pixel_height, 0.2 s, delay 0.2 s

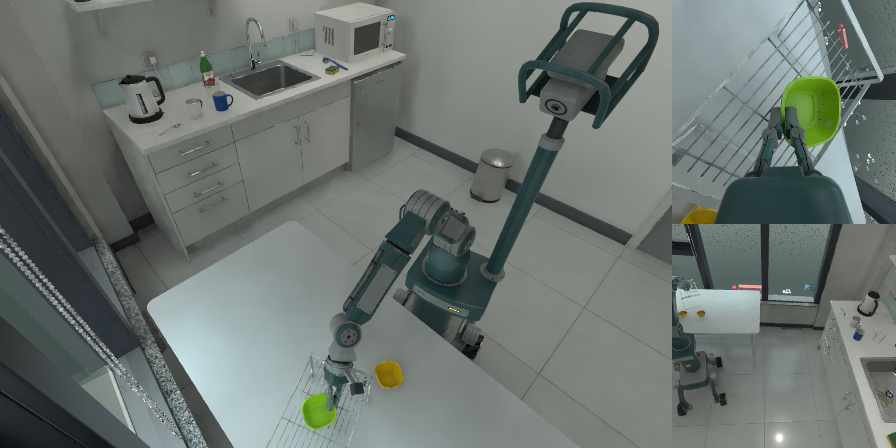R -13 959 358, -16 80 -58, -84 -42 -33, 2. Base. Camera 1129, 0 68 73, 100 0 0

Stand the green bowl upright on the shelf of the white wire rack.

R331405164500500500498 B500500500
